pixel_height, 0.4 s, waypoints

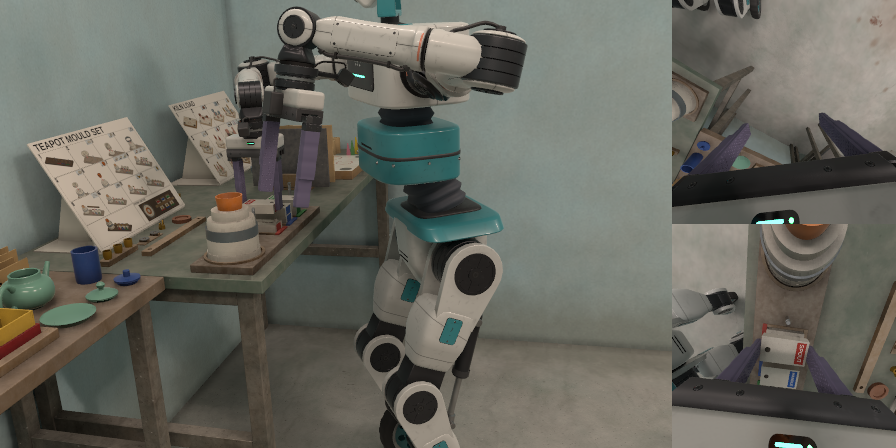R -204 410 1570, 0 100 2, -96 0 27, 80. L -103 263 1079, -18 98 -11, 49 0 -87, 128. Base. Camera 496, -2 29 96, 100 6 0

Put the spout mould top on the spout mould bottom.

R260207076499499501490 L282191233500500500500 B500500500
